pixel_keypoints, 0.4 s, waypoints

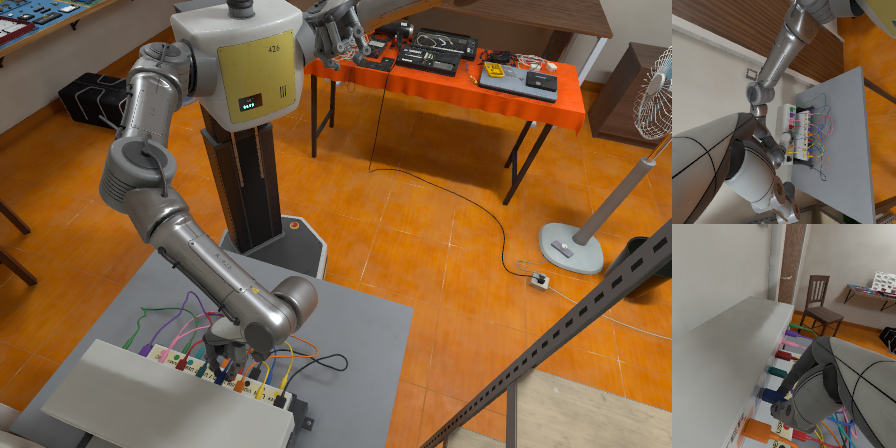R -221 289 726, -19 89 42, -93 -30 21, 1, tips 16 37 134, 17 61 136, 7 49 68, -11 46 60. L 23 -316 743, 27 87 40, 87 -40 29, 16, tips 16 -28 122, 17 -74 123, 7 -47 80, -11 -44 71. Base. Camera 923, 4 -65 -76

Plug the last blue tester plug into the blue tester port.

R388656492387729493380725491t500526489i506472487m500499501r500500500 L494164499519259500502268498t500500500i500501500m500500500r500500499 B500500500
